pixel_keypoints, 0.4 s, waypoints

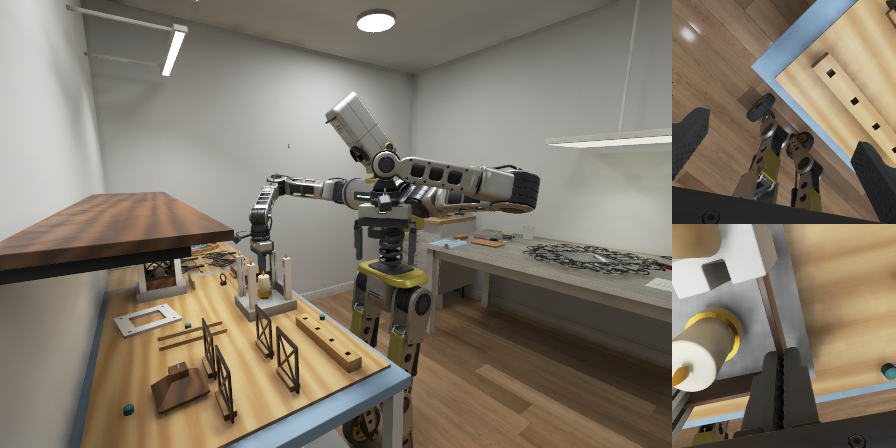R -276 178 1141, 1 99 17, -54 -14 83, 3. L 112 76 703, 2 99 17, -92 -5 38, 110. Base. Camera 486, -1 -99 -17

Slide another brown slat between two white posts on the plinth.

R425537505427583509426582501 L548470500520544500576551500 B500500500
